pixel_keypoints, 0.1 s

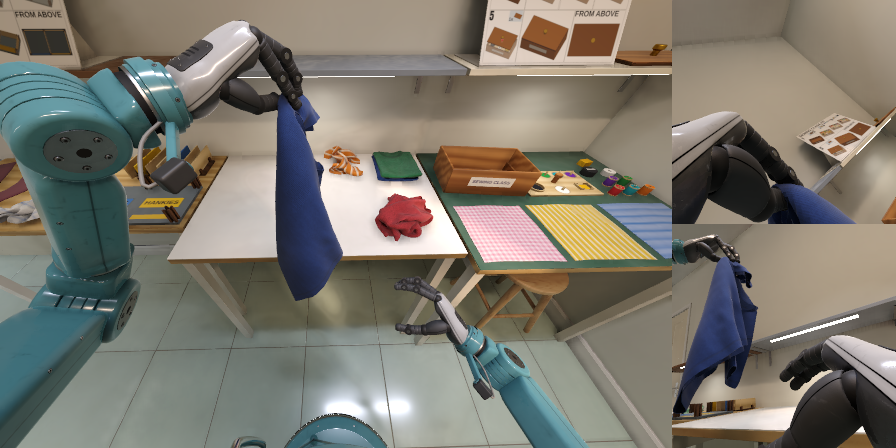R 149 189 513, -93 1 36, -1 -100 1, 78, tips 15 0 124, 21 93 126, 4 93 125. L -56 -170 300, 58 -4 81, -39 86 32, 0, tips 2 -41 122, 20 -40 122, 7 -56 127. Base. Head -1 46. Camera 1339, 0 -70 -72

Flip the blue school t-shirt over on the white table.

R617630506559652487560583505t500500500m500500500 L368210500459308500464285499t516472488i499512493m498515492 B500500500
